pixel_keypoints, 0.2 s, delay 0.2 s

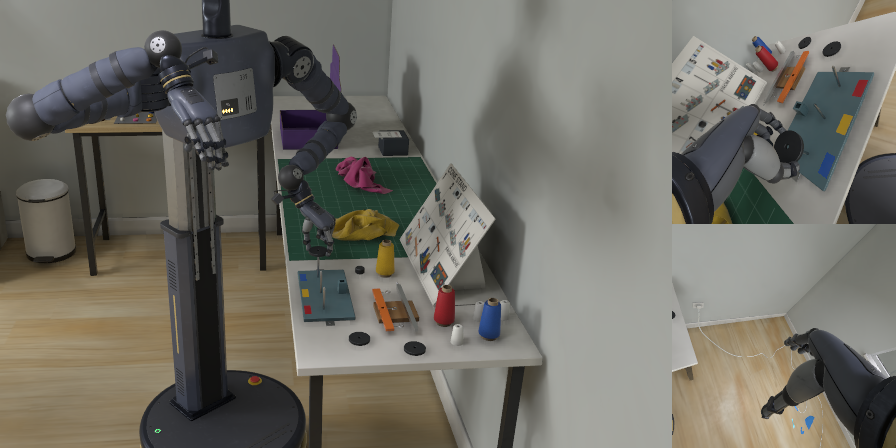R -264 -141 1572, -2 91 42, 69 32 -65, 96, tips 15 -12 123, 21 106 124, 4 106 125, -13 107 122, -28 104 102. L -50 73 2251, -3 91 42, -87 -22 43, 32, tips 15 -15 124, 16 -79 125, 6 -45 63, -10 -43 56, -22 -42 51. Base. Camera 1903, 2 -91 -42

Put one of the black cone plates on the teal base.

R366308500 L483491503476544502487549505t501480497i502519497m500500501r500501500l501501501 B500500500
